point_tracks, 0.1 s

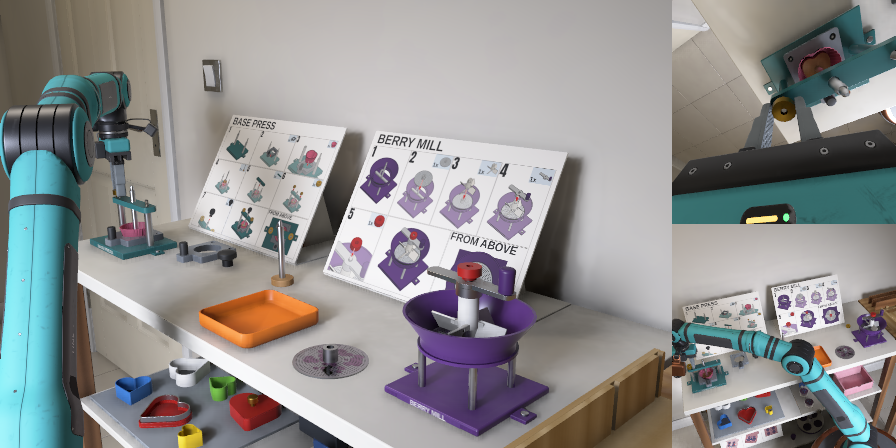R -498 -79 1603, 3 97 25, 47 21 -86, 29. Camera 444, -2 -97 -26
0: (112.9, 136.4, 1.573)
1: (116.2, 186.9, 1.624)
2: (120.6, 190.4, 1.582)

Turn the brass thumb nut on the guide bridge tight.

0: (112.9, 136.3, 1.573)
1: (117.7, 187.7, 1.612)
2: (119.1, 189.3, 1.595)
